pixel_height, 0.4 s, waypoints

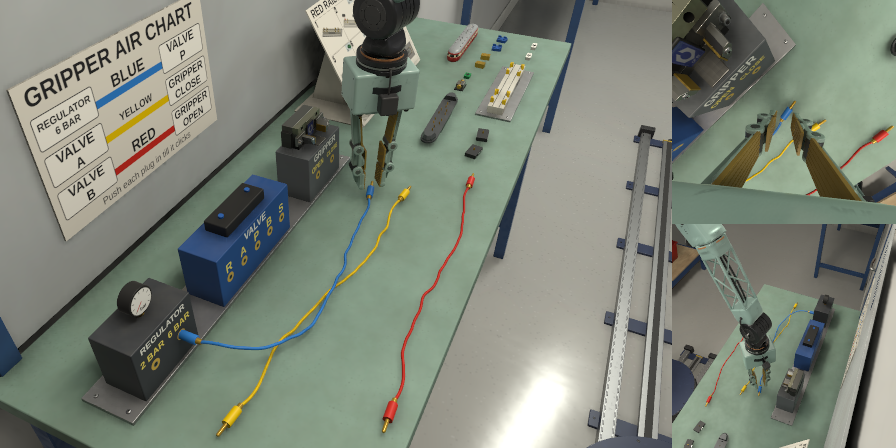R 70 690 986, -4 100 2, 96 3 27, 30. Base. Camera 750, 0 64 77, 100 0 0

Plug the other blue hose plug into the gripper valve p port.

R369174060500553497500 B500500500
